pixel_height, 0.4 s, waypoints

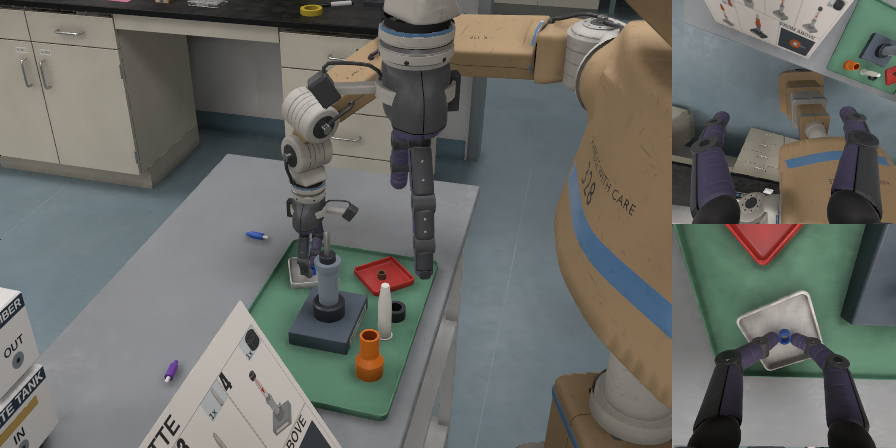R -60 823 1167, 0 100 0, -29 -1 -96, 12, tips 0 -14 147, 0 15 147. L 60 367 597, 0 100 0, -7 0 100, 126, tips 0 75 146, 0 -74 147. Base. Camera 848, -1 53 85, 100 2 0

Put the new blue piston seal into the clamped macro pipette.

R310259037500500500488t500509496i500486494 L409214481500500500500
